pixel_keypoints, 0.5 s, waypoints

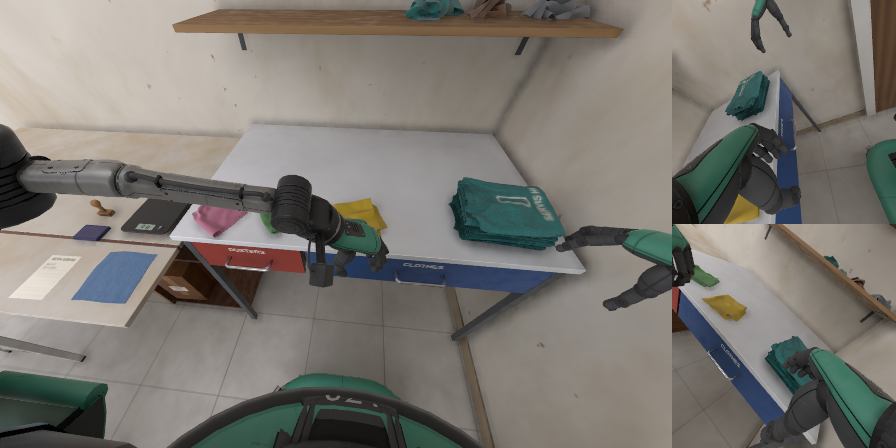R 432 84 383, -8 51 85, -23 -84 48, 88, tips 15 -5 125, 21 99 125, 4 98 125, -13 99 122, -28 99 105. L 47 92 460, 1 65 76, -97 19 -15, 49, tips 15 -15 124, 21 -79 125, 4 -79 125, -13 -79 122, -28 -82 109. Base. Head 6 46. Camera 1353, -1 -65 -76

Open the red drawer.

R847524503774617506727531499t500500500i500500500m500500500r500500500l500500500 L483504537476565533503547539t500497500i500501500m500501500r500501500l500501500 B500500500
